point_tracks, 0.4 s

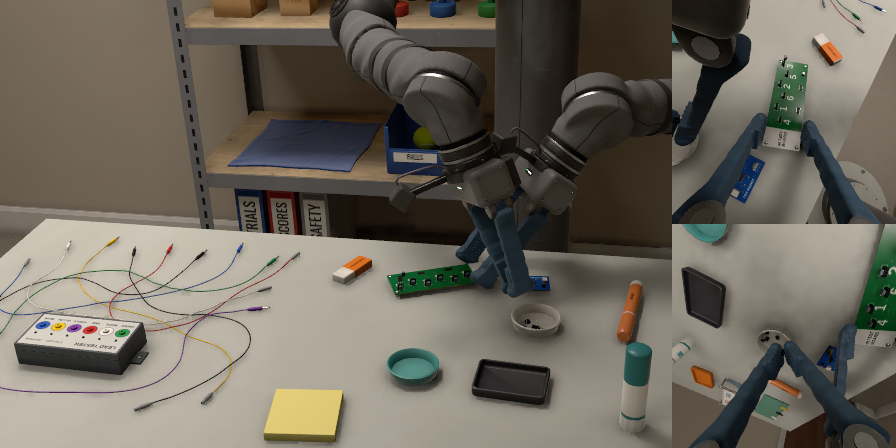R 221 72 1131, 38 89 24, -23 -16 96, 2. L 190 53 1238, -56 78 27, -19 -44 88, 48. Camera 644, -7 -89 -46
0: (482.1, 193.2, 1.103)
1: (519.5, 283.7, 1.121)
2: (512.1, 279.8, 1.142)
10: (532.5, 191.6, 1.206)
11: (469.0, 250.8, 1.268)
12: (485.3, 275.0, 1.208)

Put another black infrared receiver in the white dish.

0: (499.0, 200.5, 1.097)
1: (539.5, 291.8, 1.107)
2: (531.5, 288.8, 1.129)
10: (532.0, 200.3, 1.212)
11: (470.8, 261.1, 1.271)
12: (485.1, 282.1, 1.219)
